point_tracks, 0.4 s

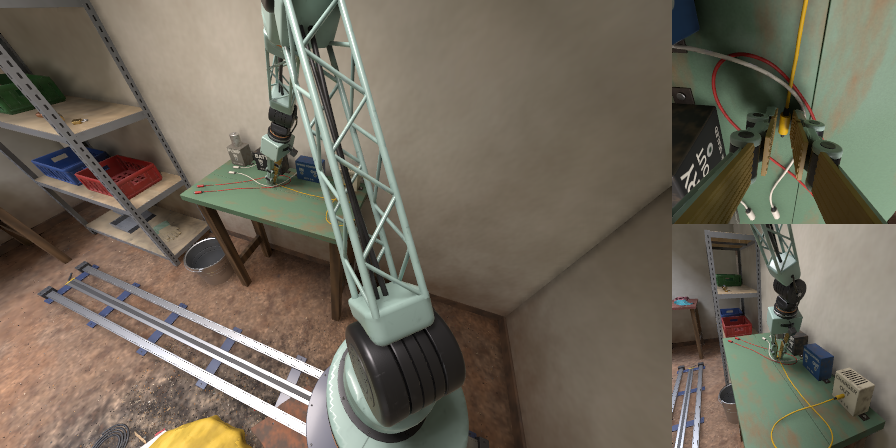R -305 -215 1068, -34 55 76, -43 63 -65, 18. Base. Camera 628, 0 -71 -70
0: (274.3, 158.5, 0.977)
1: (273.4, 176.0, 1.081)
2: (268.6, 180.0, 1.056)
base: (0.000, 0.000, 0.000)

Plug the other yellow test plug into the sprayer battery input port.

0: (274.1, 159.2, 0.979)
1: (273.5, 176.6, 1.082)
2: (268.6, 180.7, 1.058)
